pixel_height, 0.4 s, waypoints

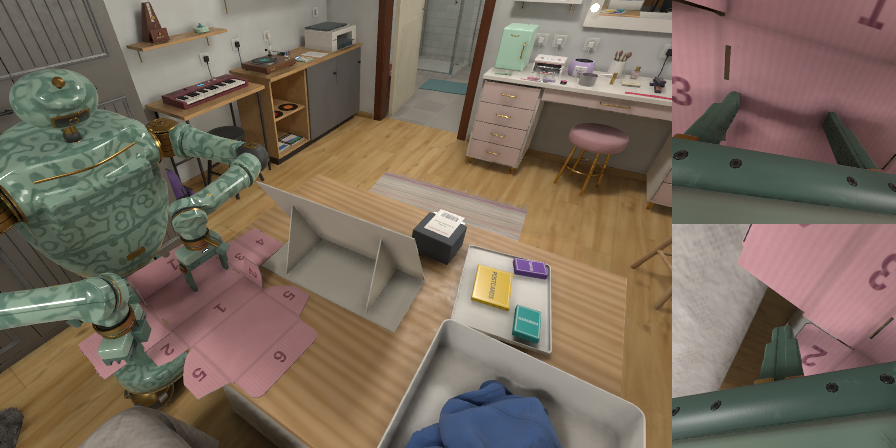R -441 704 420, 0 100 0, -14 0 99, 0. L -363 712 673, 0 100 0, -61 0 -79, 93. Base. Camera 727, -1 62 78, 100 2 0

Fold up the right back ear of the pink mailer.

R143363007499501501500 L210278000501499500502 B500500500
